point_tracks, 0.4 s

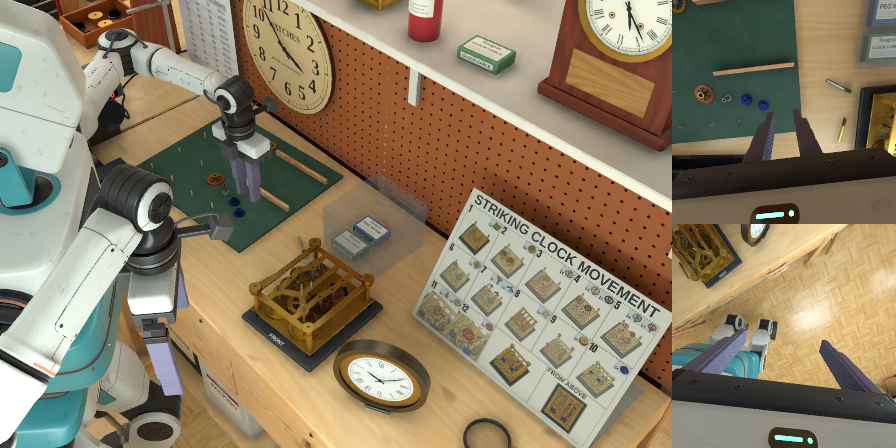R -212 155 969, 1 71 70, 10 70 -71, 128. L -195 -73 1630, 2 71 70, 76 45 -47, 31. Base. Camera 1199, -1 -71 -70
0: (158.6, 281.0, 0.885)
1: (178.2, 297.2, 1.022)
2: (171.8, 388.3, 0.917)
10: (241.6, 148.3, 1.545)
11: (255.7, 195.2, 1.618)
12: (239.8, 185.5, 1.642)
base: (0.000, 0.000, 0.000)

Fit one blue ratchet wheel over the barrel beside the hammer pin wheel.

0: (158.8, 280.9, 0.885)
1: (178.4, 297.3, 1.021)
2: (172.0, 388.3, 0.916)
10: (230.1, 158.9, 1.610)
11: (245.0, 202.4, 1.686)
12: (226.7, 195.5, 1.703)
